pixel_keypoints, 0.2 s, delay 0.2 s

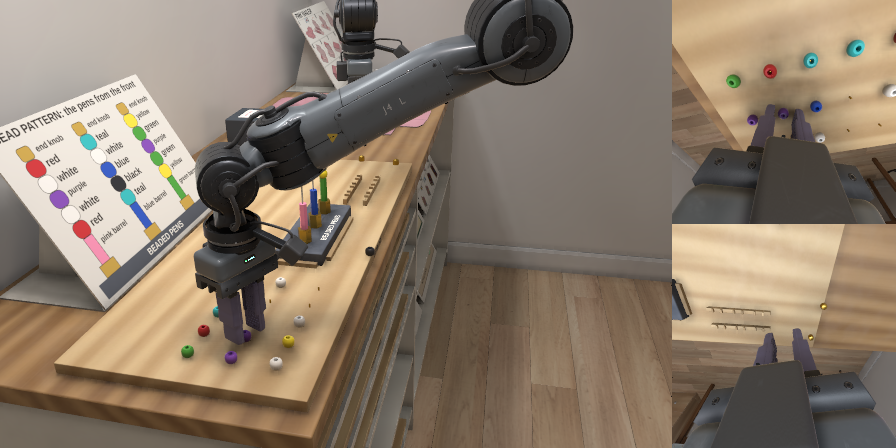R 51 -228 1317, 3 90 43, -1 -43 90, 26. L -120 134 815, 4 90 42, 64 -35 69, 27. Base. Camera 502, -4 -91 -42

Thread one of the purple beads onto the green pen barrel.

R522252500 L399538506422646505396671505 B500500500
